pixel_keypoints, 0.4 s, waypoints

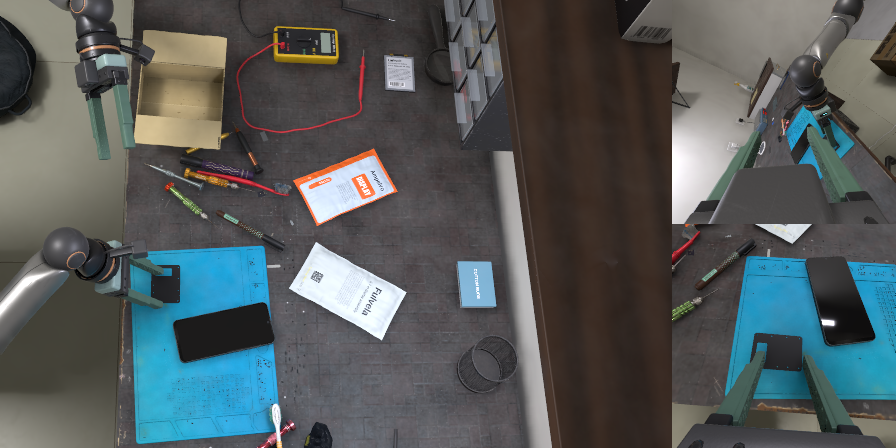R -314 110 1604, 43 31 84, 5 93 -37, 50. L -345 -121 1446, 19 98 -8, -70 19 69, 61. Camera 1574, 16 -37 -91

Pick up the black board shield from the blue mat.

R268575499312577499312630500 L268273500
